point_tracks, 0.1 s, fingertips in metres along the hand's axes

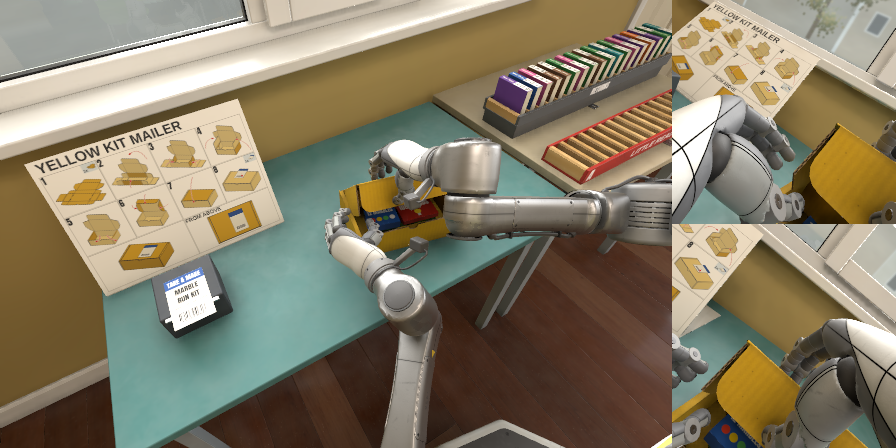R 104 -76 723, -10 43 90, -49 -81 33, 49, tips 13 18 134, 25 84 135, 7 84 136, -12 84 131. L 45 -9 728, 17 -46 87, 97 24 -6, 34, tips 15 -26 134, 25 -76 136, 7 -76 135, -12 -76 131. Base. Camera 649, -7 -66 -75
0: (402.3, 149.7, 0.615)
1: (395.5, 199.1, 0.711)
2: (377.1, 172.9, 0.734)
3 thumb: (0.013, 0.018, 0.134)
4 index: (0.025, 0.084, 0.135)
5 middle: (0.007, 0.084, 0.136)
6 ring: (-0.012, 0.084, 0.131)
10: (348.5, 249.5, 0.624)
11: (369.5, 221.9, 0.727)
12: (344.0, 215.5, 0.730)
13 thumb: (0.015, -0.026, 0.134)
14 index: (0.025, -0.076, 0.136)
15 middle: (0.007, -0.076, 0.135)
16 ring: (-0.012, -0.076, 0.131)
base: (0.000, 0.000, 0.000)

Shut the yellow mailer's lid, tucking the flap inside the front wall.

0: (402.7, 151.3, 0.615)
1: (393.5, 197.0, 0.715)
2: (379.2, 176.4, 0.732)
3 thumb: (0.013, 0.020, 0.134)
4 index: (0.025, 0.081, 0.136)
6 ring: (-0.012, 0.085, 0.131)
10: (346.1, 264.5, 0.601)
11: (368.1, 233.9, 0.704)
12: (341.6, 227.2, 0.707)
13 thumb: (0.015, -0.025, 0.134)
14 index: (0.025, -0.075, 0.136)
15 middle: (0.007, -0.075, 0.135)
